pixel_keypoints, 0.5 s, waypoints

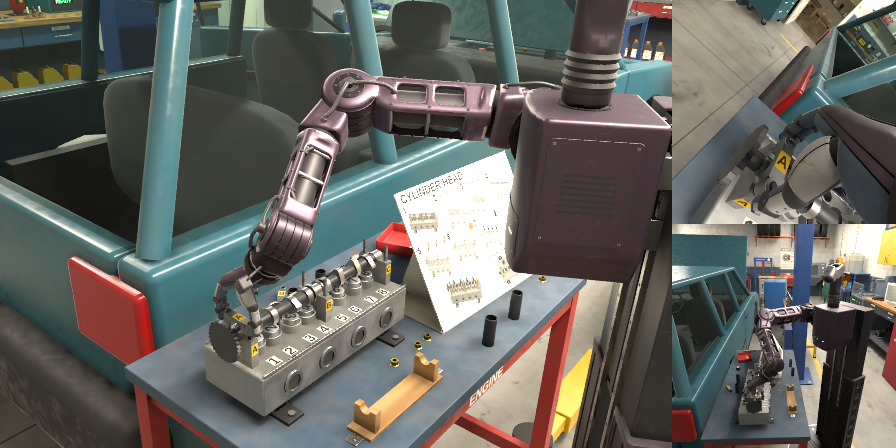R -157 155 1064, -2 90 43, -76 -29 58, 62, tips 13 0 105, 19 75 106, 5 75 106, -8 35 51, -18 33 46. Base. Camera 1559, 2 -91 -41

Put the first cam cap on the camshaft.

R399554505417662509389638501t500505501i499497500m500498500r500499501l500500500 B500500500
